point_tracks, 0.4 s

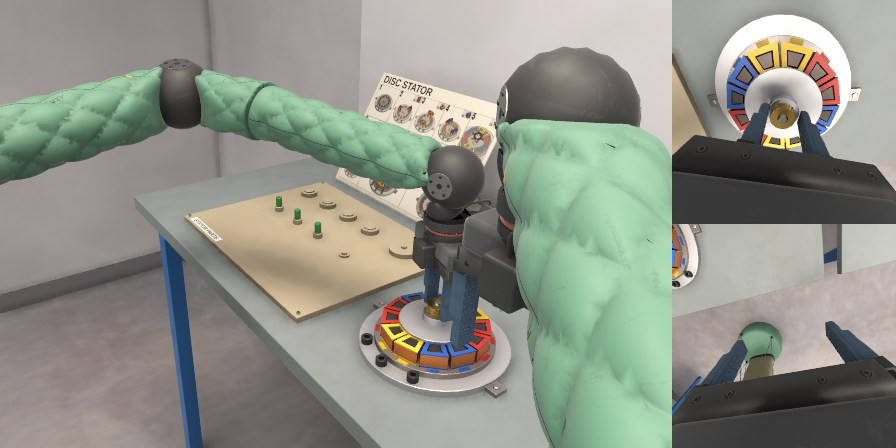R 146 117 481, -2 90 44, 57 37 -73, 110. L 158 123 914, -1 90 44, 33 42 -85, 41. Camera 1437, 2 -90 -44
0: (541.0, 235.4, 0.429)
1: (457.9, 327.8, 0.529)
2: (587.1, 416.5, 0.434)
10: (445.3, 233.3, 0.861)
11: (447.6, 313.9, 0.888)
12: (428.8, 292.7, 0.940)

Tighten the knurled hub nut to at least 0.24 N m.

0: (540.9, 235.1, 0.429)
1: (457.7, 327.4, 0.529)
2: (586.8, 416.1, 0.434)
10: (445.5, 233.7, 0.861)
11: (441.2, 307.0, 0.905)
12: (434.9, 299.8, 0.923)
